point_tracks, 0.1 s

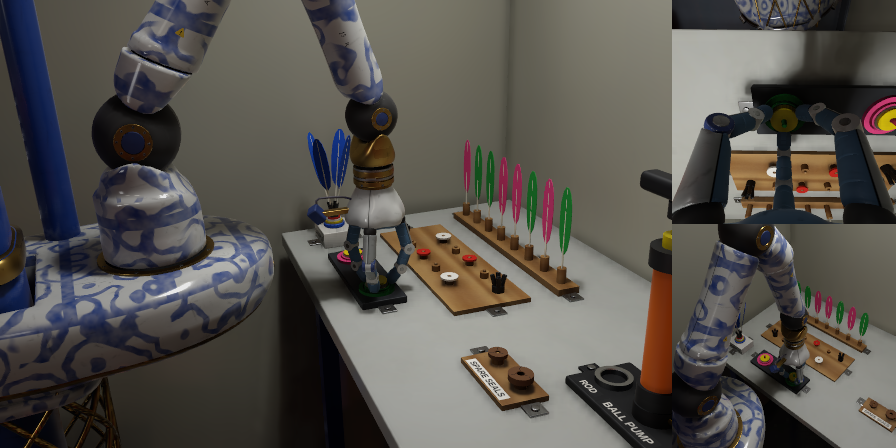R 64 81 1045, 5 94 34, 25 -34 91, 30, tips 0 -23 147, 21 12 146, -19 11 147. Base. Camera 475, -6 -94 -35
0: (373.5, 201.9, 1.004)
1: (373.0, 282.4, 1.022)
2: (379.3, 269.0, 1.068)
3: (0.000, -0.023, 0.147)
4: (0.021, 0.012, 0.146)
5: (-0.019, 0.011, 0.147)
base: (0.000, 0.000, 0.000)

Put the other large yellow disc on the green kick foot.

0: (373.5, 201.9, 1.004)
1: (372.7, 283.0, 1.021)
2: (379.6, 268.5, 1.070)
3: (0.000, -0.026, 0.147)
4: (0.022, 0.013, 0.146)
5: (-0.020, 0.012, 0.147)
